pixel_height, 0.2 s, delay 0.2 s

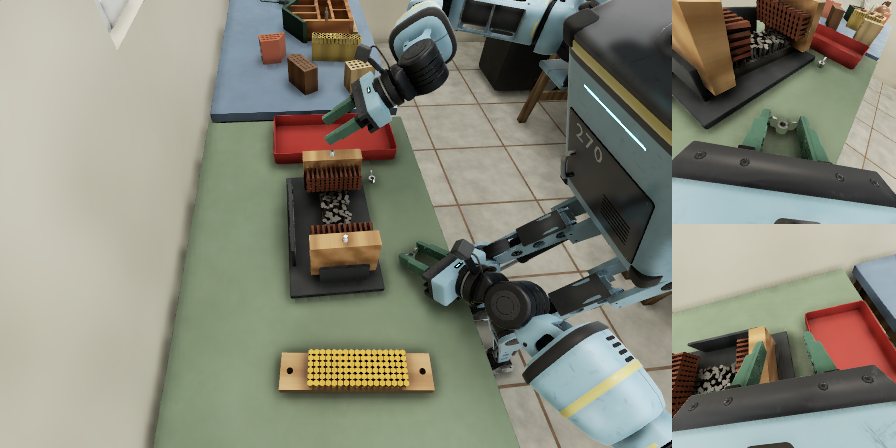R 5 451 587, -79 61 -8, -10 0 100, 53. L 174 574 367, -56 45 70, 79 1 62, 39. Base. Camera 596, 3 80 60, 100 -4 0

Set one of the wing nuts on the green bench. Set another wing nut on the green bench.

R329127145 L413253020499500499494 B500500500
